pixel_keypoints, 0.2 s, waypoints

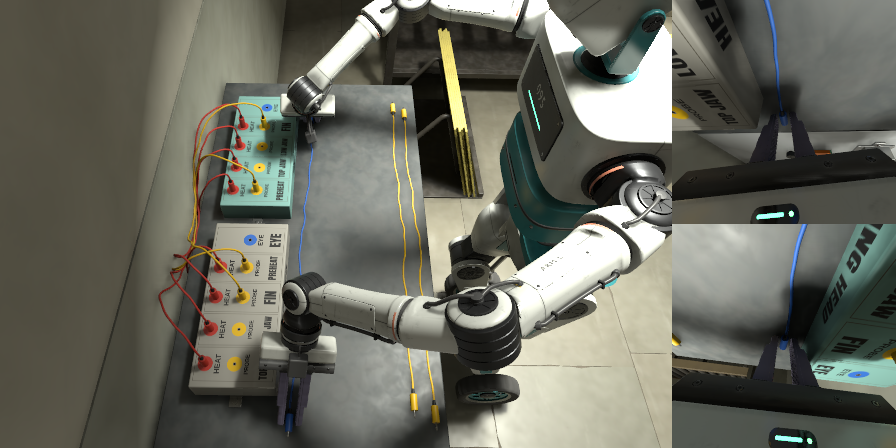R -66 -288 1331, 1 -3 100, -100 -2 1, 21. L -84 353 906, -13 92 36, 99 10 10, 21. Base. Camera 971, 1 -55 -83

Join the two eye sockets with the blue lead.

R472326500478340500471339500 L460705499459784498448783500 B499500500
